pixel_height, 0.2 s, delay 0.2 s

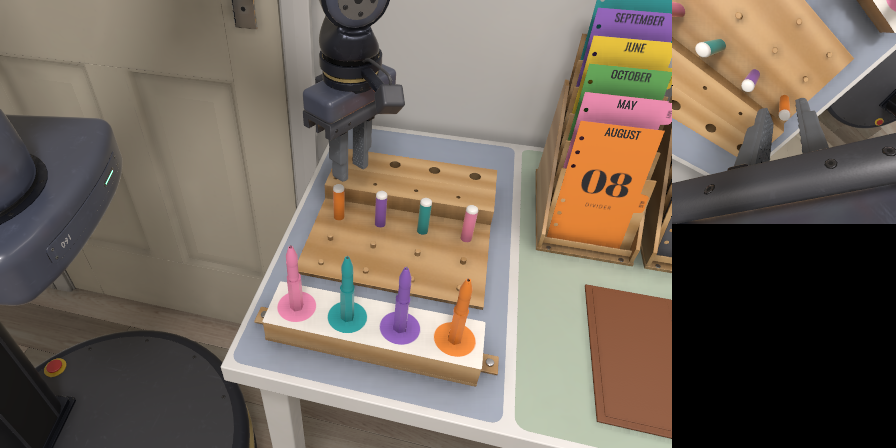R 12 419 557, 0 100 0, -71 0 -70, 26. Base. Camera 537, -1 69 73, 100 2 0

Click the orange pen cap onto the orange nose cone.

R337168089499441500500 B500500500
